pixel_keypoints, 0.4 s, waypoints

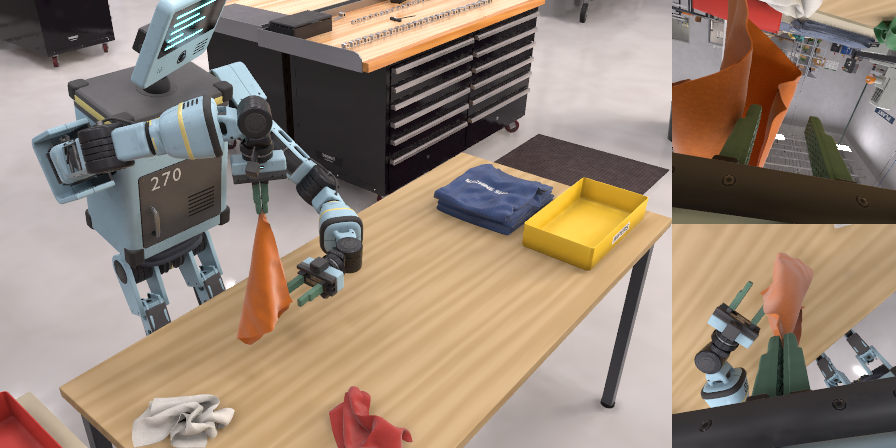R -160 -36 1492, 1 86 51, -98 12 -18, 3. L -99 169 1615, -64 43 -64, 77 31 -56, 44. Base. Camera 1138, -2 -86 -51

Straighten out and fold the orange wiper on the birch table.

R421398500431473500418474500 L484576491461621491440606491 B500500500
